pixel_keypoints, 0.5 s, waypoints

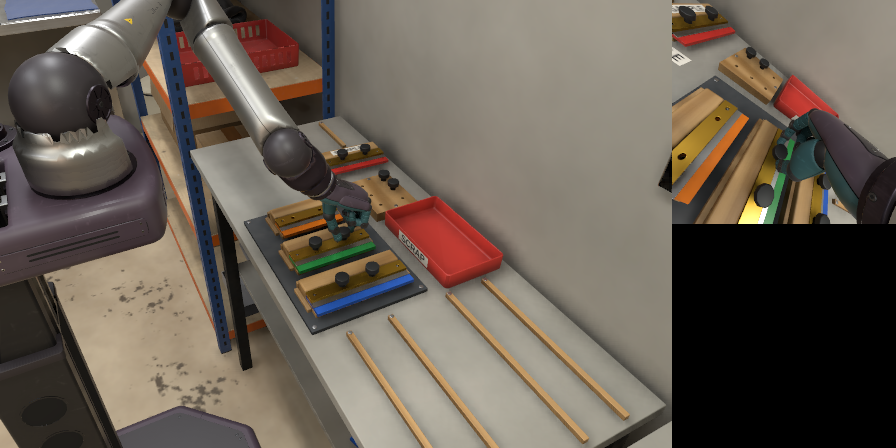R 17 12 1047, 0 79 61, 89 -28 36, 9, tips 8 29 125, 20 62 125, 6 45 69, -10 42 62, -22 41 55. Base. Camera 1552, 0 -79 -61

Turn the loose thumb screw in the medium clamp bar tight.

R509429500499512499516504501t508495500i494506500m500500499r500500500l500500500 B500500500
